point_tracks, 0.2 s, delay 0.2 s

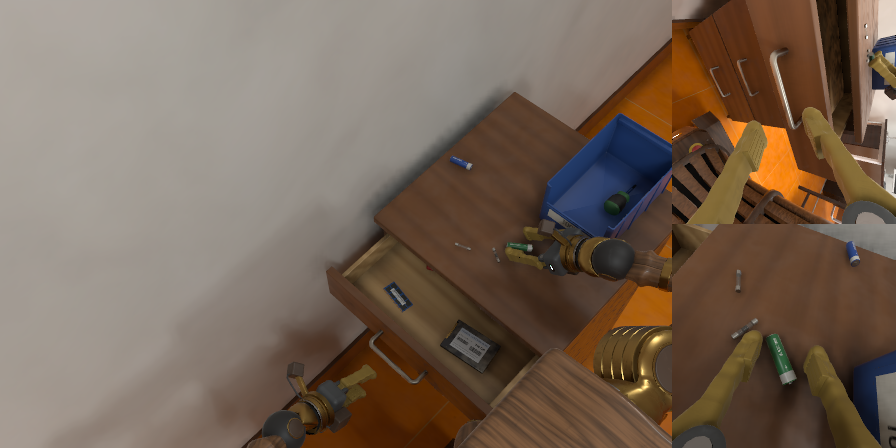R 367 40 1435, -54 -11 84, 67 -66 35, 44. L 47 295 1356, 63 -23 74, 34 -77 -53, 38. Camera 1403, -7 -51 -85
0: (571.3, 251.7, 1.335)
1: (512.3, 254.2, 1.424)
2: (531.2, 232.4, 1.446)
10: (318.2, 409.2, 1.267)
11: (366.0, 371.8, 1.340)
12: (354.7, 392.4, 1.371)

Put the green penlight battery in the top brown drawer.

0: (570.3, 252.3, 1.338)
1: (517.5, 248.2, 1.435)
2: (524.6, 240.0, 1.443)
10: (318.1, 409.2, 1.267)
11: (366.0, 371.9, 1.340)
12: (354.7, 392.5, 1.371)
